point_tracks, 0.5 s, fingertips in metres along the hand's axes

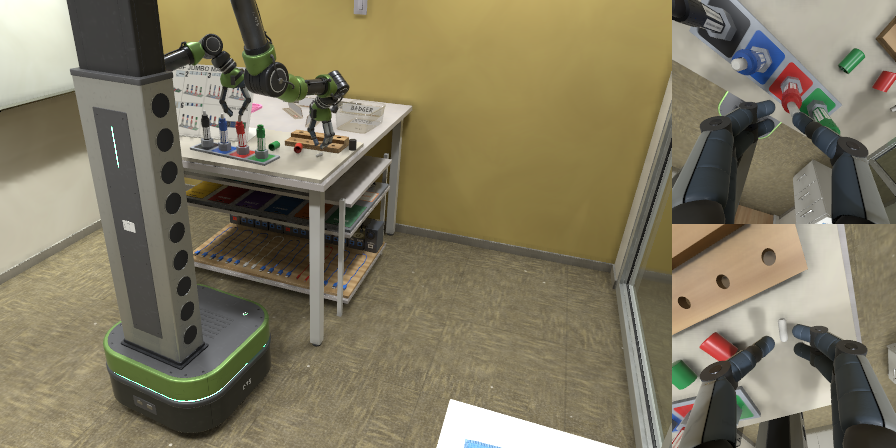R -58 -302 1975, -2 89 45, 76 30 -57, 20, tips 0 -19 146, 12 18 147, -12 18 147. L -361 -406 1911, -1 89 45, 99 -5 12, 19, tips 0 18 145, 12 -18 147, -12 -18 147. Base. Camera 1437, 2 -89 -45
0: (319.4, 109.9, 1.921)
1: (315.4, 140.6, 1.987)
2: (323.4, 142.9, 1.964)
3 thumb: (0.000, -0.019, 0.146)
4 index: (0.012, 0.018, 0.147)
5 middle: (-0.012, 0.018, 0.147)
10: (232.2, 76.4, 1.857)
11: (240.2, 110.2, 1.914)
12: (229.2, 110.4, 1.909)
13 thumb: (0.000, 0.018, 0.145)
14 index: (0.012, -0.018, 0.147)
15 middle: (-0.012, -0.018, 0.147)
base: (0.000, 0.000, 0.000)

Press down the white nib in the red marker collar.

0: (319.4, 109.8, 1.921)
1: (315.3, 140.5, 1.987)
2: (323.4, 142.9, 1.964)
3 thumb: (0.000, -0.020, 0.145)
10: (230.0, 76.8, 1.858)
11: (238.1, 110.7, 1.915)
12: (226.6, 110.8, 1.910)
13 thumb: (0.000, 0.020, 0.146)
